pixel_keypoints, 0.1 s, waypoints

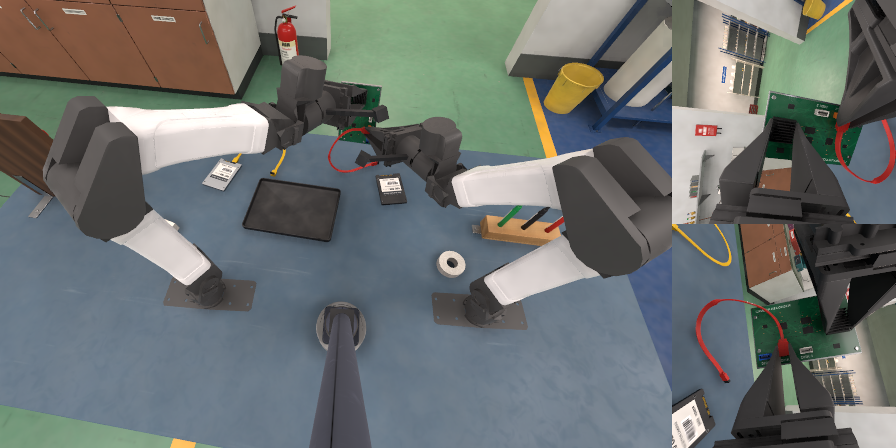R 77 -215 653, -45 -65 61, 4 -70 -72, 13. L 55 -275 609, 46 -56 69, -6 75 66, 30. Camera 1478, 0 -49 -87

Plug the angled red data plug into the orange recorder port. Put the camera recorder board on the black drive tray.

R561402501531369495532356505 L499336500524326494525298505
